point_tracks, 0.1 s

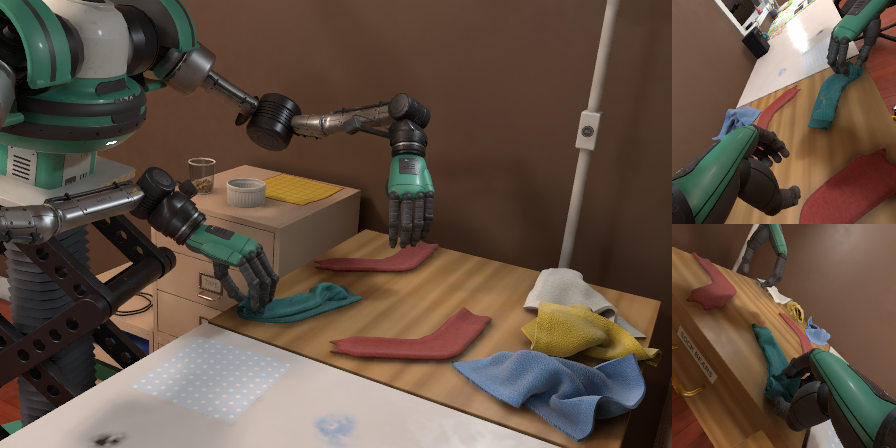R -134 117 1084, 20 94 29, 97 -15 -18, 15, tips 16 37 121, 21 65 124, 4 68 124, -13 66 122, -28 68 109. L 104 18 1212, -6 94 33, 1 -33 94, 42, tips 15 -18 124, 21 -75 125, 4 -75 126, -13 -76 122, -27 -78 109. Base. Camera 670, 7 -94 -33
0: (230.0, 226.0, 1.049)
1: (238.0, 299.6, 1.087)
2: (259.1, 296.7, 1.081)
3: (0.016, 0.037, 0.121)
4: (0.021, 0.065, 0.124)
5: (0.004, 0.068, 0.124)
6: (-0.013, 0.066, 0.122)
7: (-0.028, 0.068, 0.109)
10: (400.9, 166.4, 1.173)
11: (393.6, 227.4, 1.241)
12: (396.2, 239.6, 1.183)
13: (0.015, -0.018, 0.124)
14: (0.021, -0.075, 0.125)
15: (0.004, -0.075, 0.126)
16: (-0.013, -0.076, 0.122)
17: (-0.027, -0.078, 0.109)
base: (0.000, 0.000, 0.000)

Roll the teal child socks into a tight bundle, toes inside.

0: (233.6, 225.6, 1.048)
1: (241.7, 299.2, 1.086)
2: (258.9, 297.3, 1.081)
3: (0.016, 0.040, 0.121)
4: (0.021, 0.062, 0.124)
5: (0.004, 0.066, 0.124)
6: (-0.013, 0.064, 0.122)
7: (-0.028, 0.066, 0.109)
10: (401.2, 166.6, 1.173)
11: (393.8, 227.6, 1.241)
12: (396.4, 239.8, 1.183)
14: (0.021, -0.076, 0.125)
